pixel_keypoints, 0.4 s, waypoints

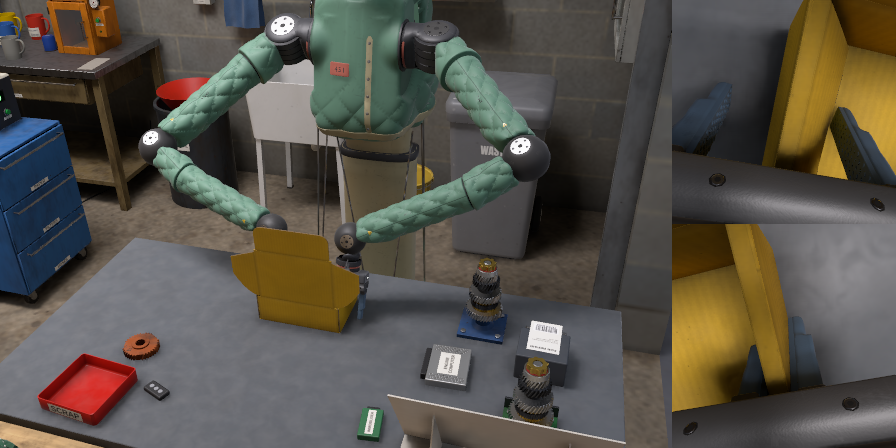R -192 217 1988, -6 97 22, -95 -13 29, 9. L 24 242 1919, -7 97 21, -94 -14 30, 80. Base. Camera 2032, -4 -86 -51

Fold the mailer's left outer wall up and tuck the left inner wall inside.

R434552501436614502429612500 L511567499499627496517632504 B500500500
